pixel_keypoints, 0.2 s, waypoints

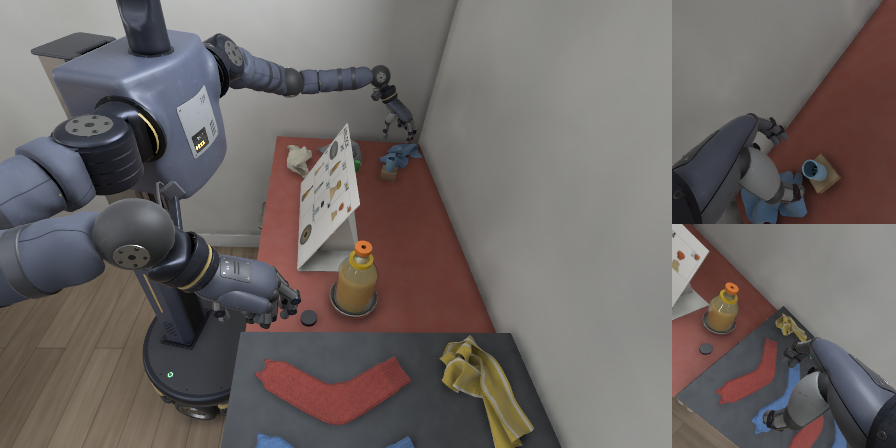R -122 131 521, -8 72 69, 97 -9 21, 73, tips 15 3 124, 24 90 126, 6 91 125, -10 40 66, -21 40 59. L 226 -324 1290, -9 73 68, -93 -30 20, 67, tips 15 -6 125, 23 -88 125, 6 -88 125, -10 -40 66, -22 -39 59. Base. Camera 1572, 8 -72 -69

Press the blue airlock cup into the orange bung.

R411551500388635501448622499t500500500i500500500m500501500l499500500 L564340525547380523569388524t500500500i500500500m500500500r500500499l500500500 B500500500
